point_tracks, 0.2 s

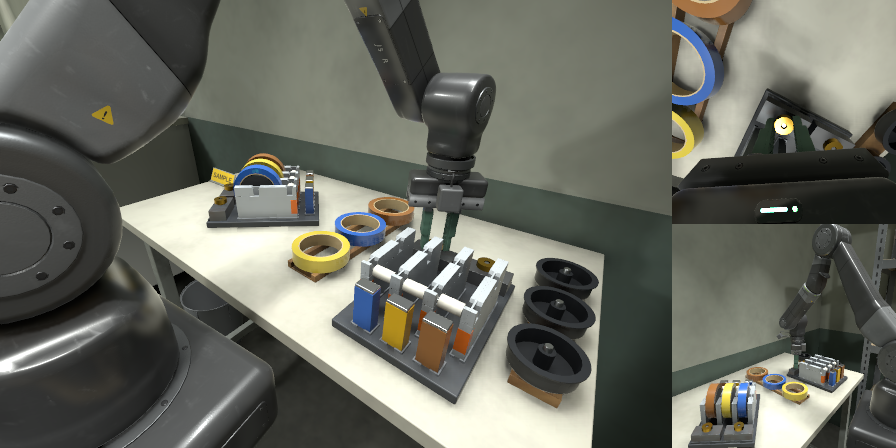R 170 31 536, -1 89 46, 99 6 -10, 25. Base. Camera 331, 1 -89 -46
0: (446.4, 173.9, 0.480)
1: (420.9, 240.1, 0.538)
2: (447.7, 241.9, 0.534)
base: (0.000, 0.000, 0.000)

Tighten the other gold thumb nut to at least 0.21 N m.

0: (446.7, 173.7, 0.480)
1: (428.8, 239.2, 0.540)
2: (440.3, 242.5, 0.531)
